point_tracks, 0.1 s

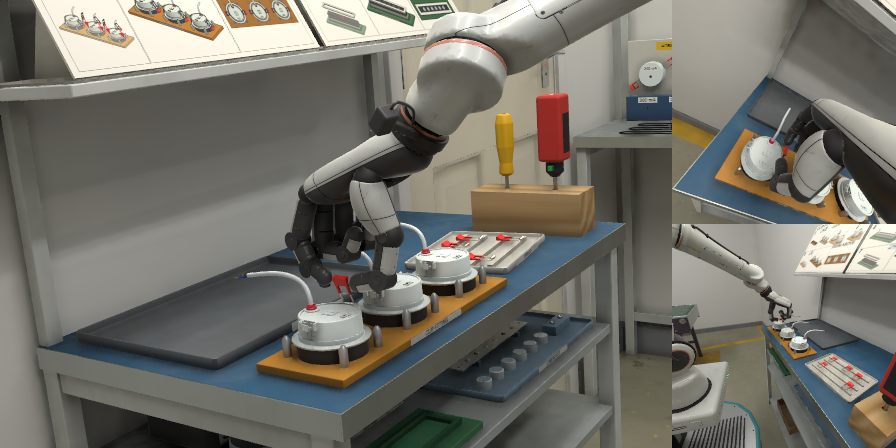R 7 76 1033, -3 98 17, -76 -13 63, 14, tips 24 41 155, 25 92 157, 9 62 105, -14 57 94, -30 56 85. Base. Camera 372, -9 -97 -22
0: (344.5, 184.8, 1.012)
1: (353.2, 292.6, 1.022)
2: (330.0, 287.2, 1.044)
3: (0.024, 0.041, 0.155)
4: (0.025, 0.092, 0.157)
5: (0.009, 0.062, 0.105)
6: (-0.014, 0.057, 0.094)
7: (-0.030, 0.056, 0.085)
base: (0.000, 0.000, 0.000)

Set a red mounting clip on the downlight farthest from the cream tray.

0: (344.4, 185.0, 1.012)
1: (351.5, 292.3, 1.024)
2: (331.6, 287.6, 1.043)
3: (0.024, 0.045, 0.155)
4: (0.025, 0.088, 0.157)
6: (-0.014, 0.058, 0.093)
7: (-0.030, 0.056, 0.084)
